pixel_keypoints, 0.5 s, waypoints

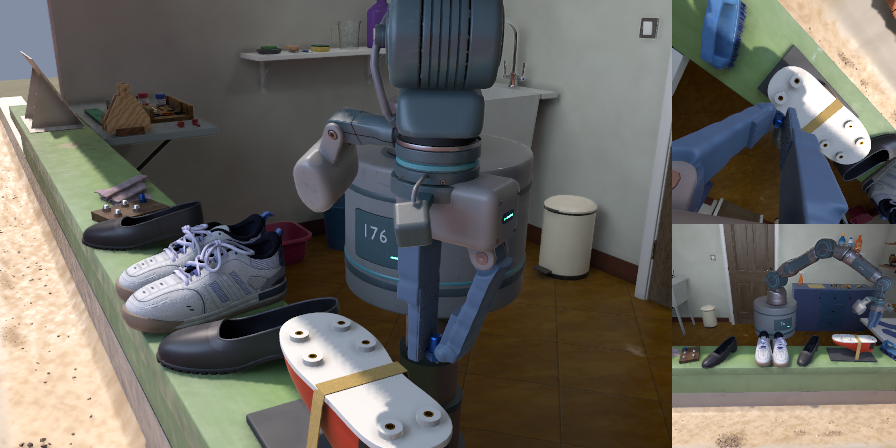R 78 99 557, 1 94 34, -79 -21 57, 13. Base. Camera 470, -1 -95 -33

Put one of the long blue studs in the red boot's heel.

R601478490611691491581675486 B500500500
